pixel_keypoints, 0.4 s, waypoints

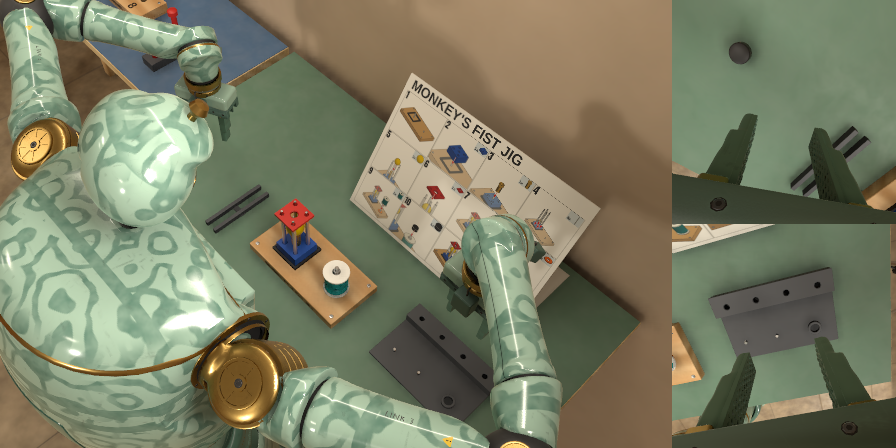R 206 145 1066, -2 56 83, 67 62 -41, 52. L -250 -191 1399, -1 58 81, 93 31 -21, 46. Base. Camera 1158, 1 -56 -83

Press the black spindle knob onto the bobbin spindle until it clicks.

R646580500 L356291549379359547350348544
